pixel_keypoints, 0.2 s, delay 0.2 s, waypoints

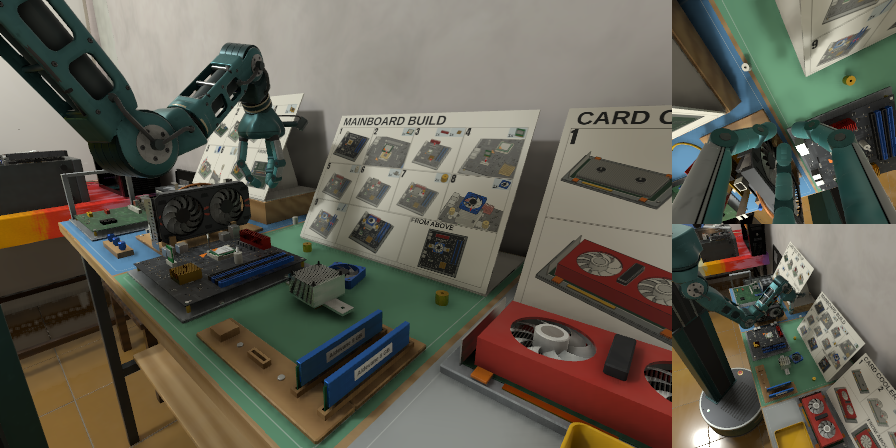R -156 -97 781, 3 96 29, -17 29 -94, 21, tips 0 -19 152, 17 10 152, -16 9 152. Base. Camera 1060, -2 -96 -29

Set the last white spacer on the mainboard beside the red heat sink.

R451389623456459612452463625t500501500i499500500m500500500 B500500500
